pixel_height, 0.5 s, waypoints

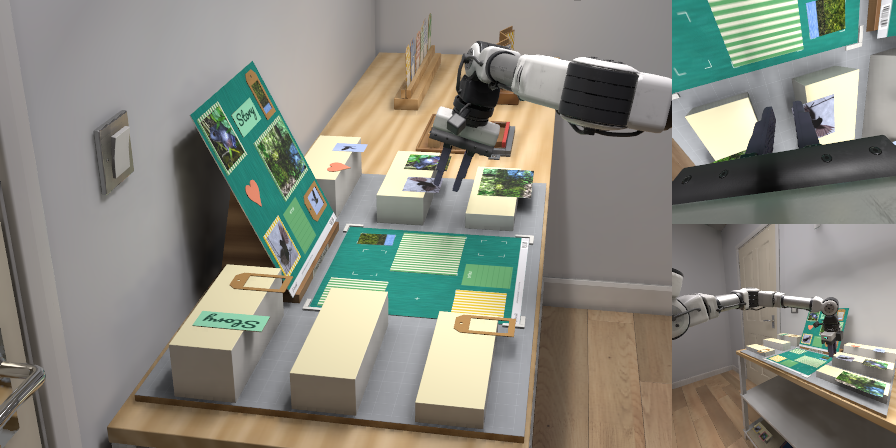R 179 652 1636, -28 96 5, -94 -29 20, 24. Base. Camera 746, -1 41 91, 100 3 0

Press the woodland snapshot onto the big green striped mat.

R523161097511501550500
